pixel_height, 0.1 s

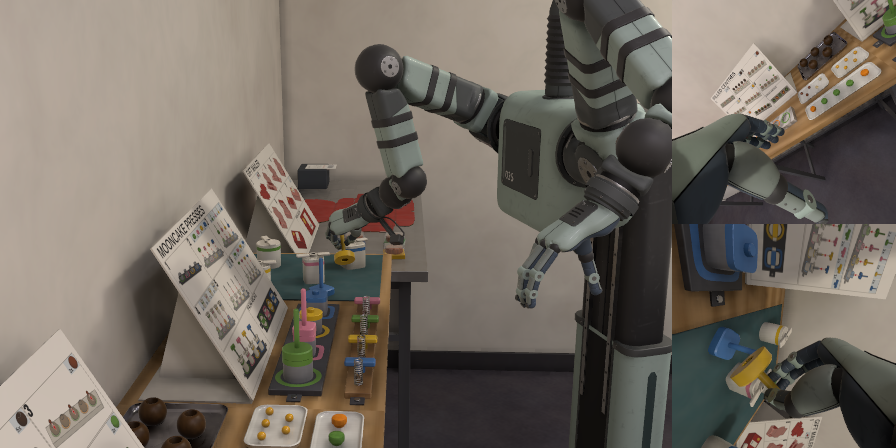R 6 513 1717, -9 72 69, -99 0 -13, 4, tips 12 29 104, 20 46 106, 5 46 105, -8 36 47. L 271 352 953, 0 100 0, 97 0 25, 81, tips 13 10 103, 18 -89 104, 3 -89 105, -11 -90 102. Base. Camera 625, 0 26 96, 100 2 0

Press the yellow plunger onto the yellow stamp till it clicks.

R347242100514515501496t502515495i498493497m499493497r500500500 L558290273 B500500500
